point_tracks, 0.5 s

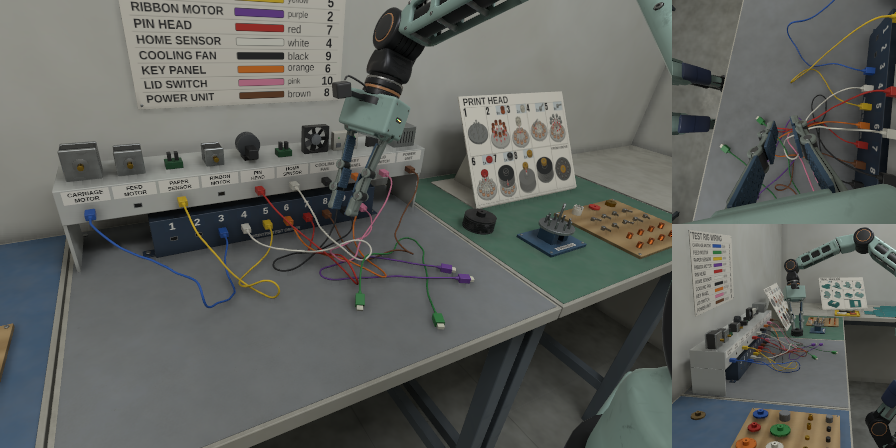R 17 -41 689, -31 94 17, -77 -35 53, 25. Base. Camera 1263, 6 -87 -49
0: (367.1, 132.2, 0.668)
1: (355.1, 203.8, 0.677)
2: (334.8, 195.5, 0.701)
base: (0.000, 0.000, 0.000)

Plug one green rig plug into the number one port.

0: (367.2, 160.8, 0.661)
1: (373.1, 233.5, 0.669)
2: (346.7, 230.7, 0.673)
